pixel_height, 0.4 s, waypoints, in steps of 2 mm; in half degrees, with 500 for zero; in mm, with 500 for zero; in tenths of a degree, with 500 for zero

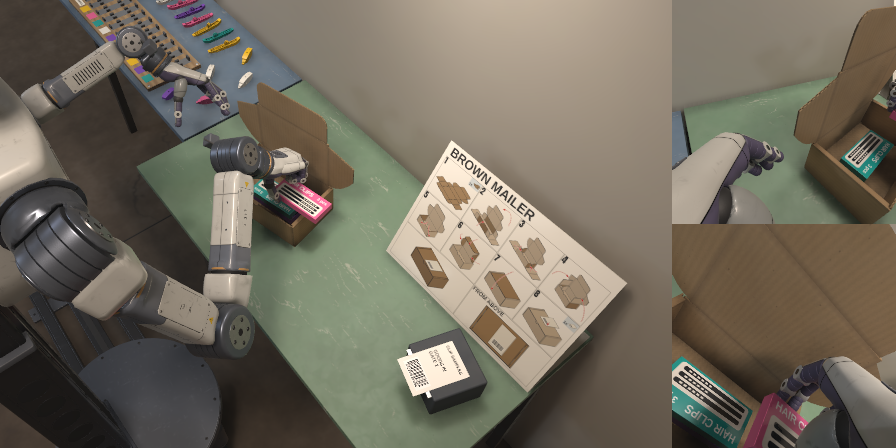R -107 1024 841, 14 99 -5, 63 -5 78, 50, tips 15 14 124, 24 79 125, 6 79 125, -10 43 56, -22 42 51. L -319 1009 1047, 22 76 -61, -89 -10 -44, 96, tips 15 12 123, 21 -106 124, 4 -106 125, -12 -106 122, -28 -105 102. Base. Camera 1927, 0 81 59, 100 0 0

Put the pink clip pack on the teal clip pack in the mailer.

R261165451501499500485t500518497i500491499m500492499r500500500l500500500 L201115459500500500500t500500500i500501500m500500500r500499500l500500500 B500500500
